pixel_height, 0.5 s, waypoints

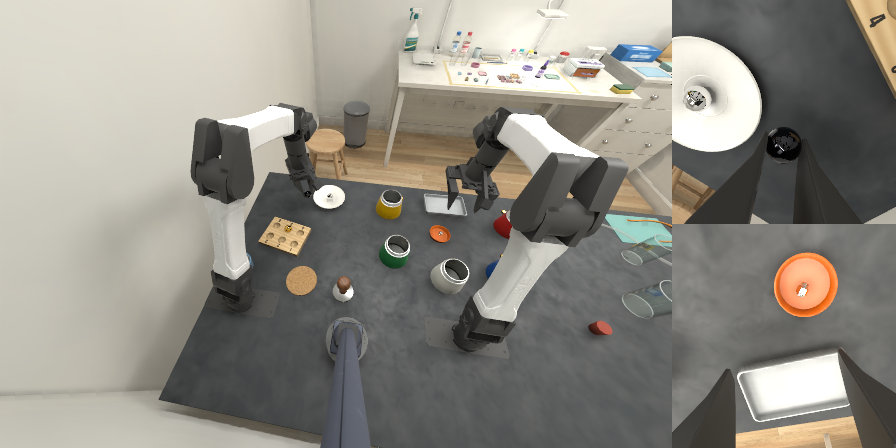R 380 518 429, -2 100 1, -99 -2 14, 75. L -96 552 523, 2 100 5, -93 4 -38, 24. Camera 635, 0 81 58, 100 0 0

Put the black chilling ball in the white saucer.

L322185064501474499496
